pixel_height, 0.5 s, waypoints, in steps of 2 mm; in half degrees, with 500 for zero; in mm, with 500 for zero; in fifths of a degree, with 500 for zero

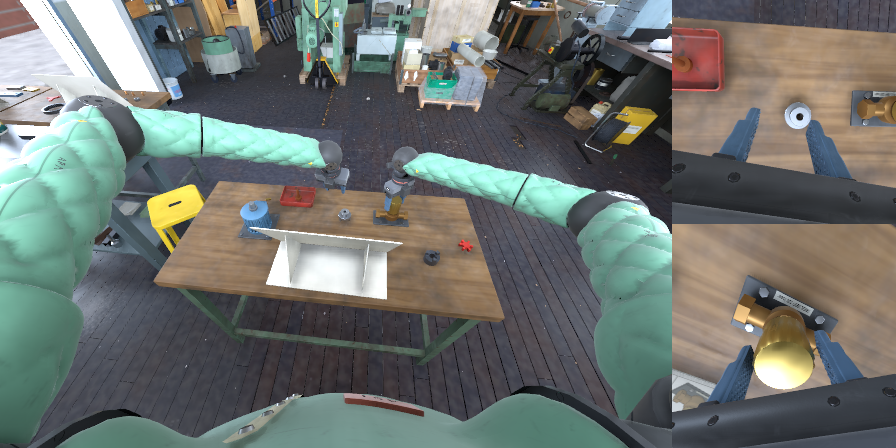R 235 692 701, 0 100 0, 84 0 54, 66. L -3 620 713, 11 93 34, 96 0 -29, 52. Head -3 49. Camera 1635, 0 76 65, 100 0 0

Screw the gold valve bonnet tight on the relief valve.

R393203471500506500476 L334188507
